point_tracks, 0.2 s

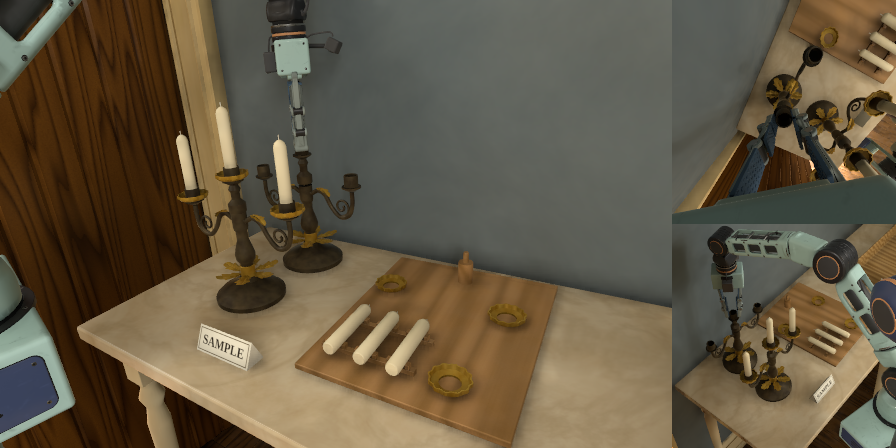R -71 -170 880, 8 93 37, 15 36 -92, 27. Camera 428, -8 -93 -37
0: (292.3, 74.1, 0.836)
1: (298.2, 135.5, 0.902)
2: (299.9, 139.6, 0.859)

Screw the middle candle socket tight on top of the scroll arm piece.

0: (292.2, 74.1, 0.836)
1: (300.8, 136.5, 0.889)
2: (297.2, 138.5, 0.871)
